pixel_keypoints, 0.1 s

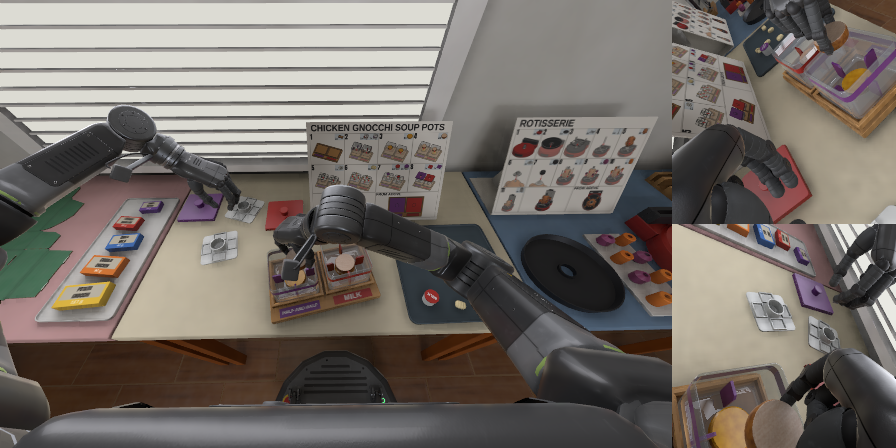R -89 75 511, 0 62 78, -85 -42 33, 31, tips 15 14 125, 15 75 125, 7 45 63, -10 42 56, -22 42 51. L -295 -52 580, 0 62 78, -100 1 -1, 26, tips 15 -26 124, 24 -67 125, 7 -67 125, -10 -40 66, -21 -39 60. Base. Head -1 50. Camera 587, 0 -62 -79

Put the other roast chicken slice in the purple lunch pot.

R442505516459556520447546509t500512499i501489498m500500500r500500500l500500500 L364412500376469500397469500t500500500i500500500m500500500r500500500l500500500 B500500500
